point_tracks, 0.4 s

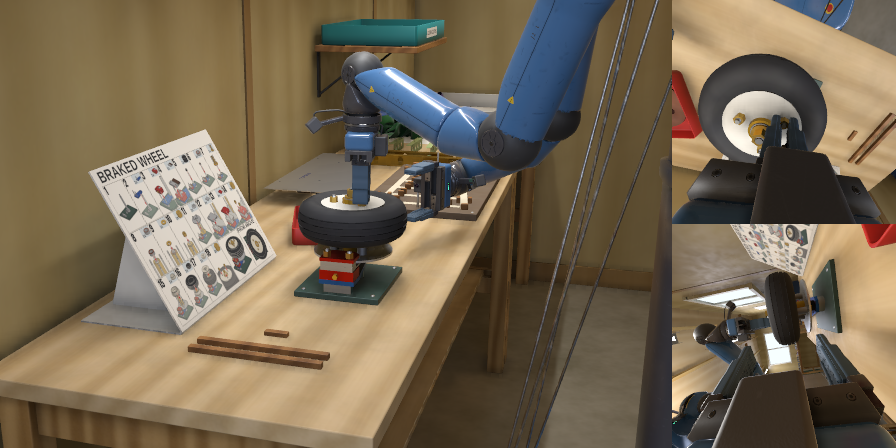R 159 -60 1756, -59 22 -77, 1 96 27, 88. L 46 -51 1549, 0 96 28, -16 27 -95, 12. Camera 556, -1 -96 -28
0: (440.3, 183.2, 1.848)
1: (411.9, 168.6, 1.741)
2: (411.1, 219.0, 1.770)
10: (361.1, 130.3, 1.516)
11: (359.2, 197.3, 1.534)
12: (361.4, 193.0, 1.565)

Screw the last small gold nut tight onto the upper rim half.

0: (440.6, 183.1, 1.848)
1: (412.2, 168.5, 1.741)
2: (411.4, 218.9, 1.770)
10: (361.4, 129.9, 1.516)
11: (360.0, 196.1, 1.540)
12: (362.5, 193.5, 1.558)
